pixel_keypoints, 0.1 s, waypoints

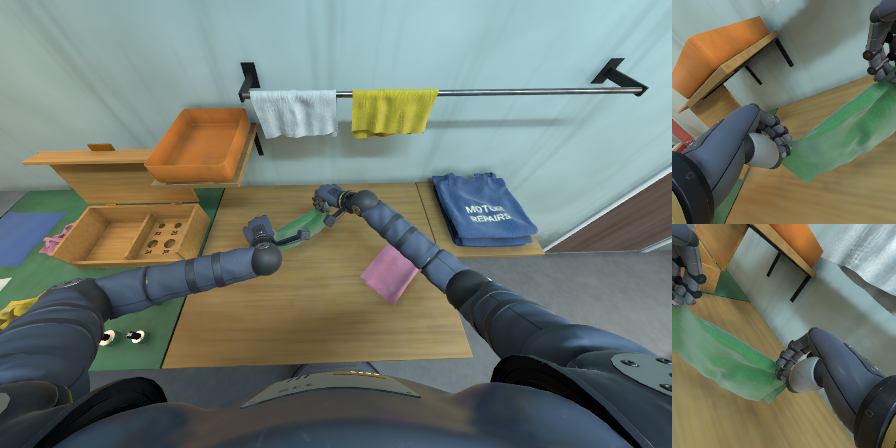R -54 -54 771, -28 38 88, -61 -78 14, 0, tips 16 44 122, 21 58 125, 4 58 125, -13 53 122, -27 55 109. L -209 31 709, -10 26 96, 45 87 -19, 0, tips 16 -44 122, 21 -58 125, 4 -56 124, -12 -53 122, -27 -55 109. Base. Head -3 54. Camera 1554, 0 -58 -81

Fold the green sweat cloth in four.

R493454511486482509483476509t500508497i500492497m499497499r500500500l500500500 L427505512437524508433512511t501493498i499507498m500501499r500500500l500500500 B500500500 E500500
